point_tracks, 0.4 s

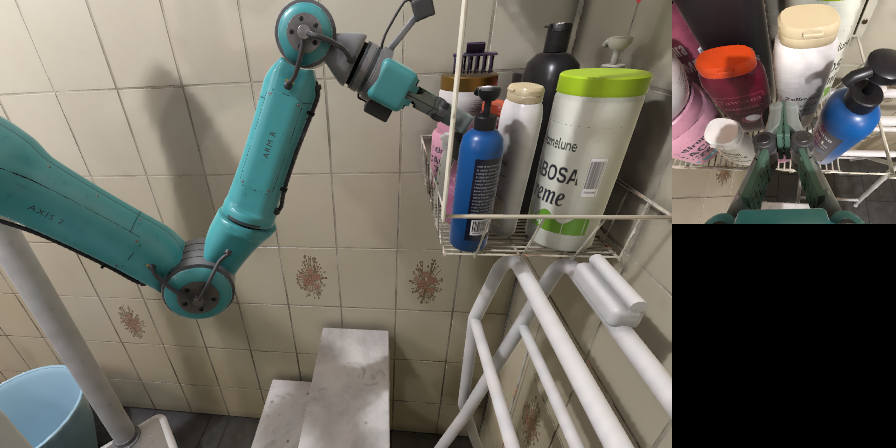R 172 -144 490, 90 41 16, -7 49 -87, 0. Camera 1259, -6 -87 -49
0: (383.0, 78.0, 0.470)
1: (456.6, 117.8, 0.499)
2: (460.0, 121.2, 0.481)

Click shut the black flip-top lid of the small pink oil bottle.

0: (382.7, 88.5, 0.477)
1: (455.2, 127.3, 0.506)
2: (458.5, 131.1, 0.488)
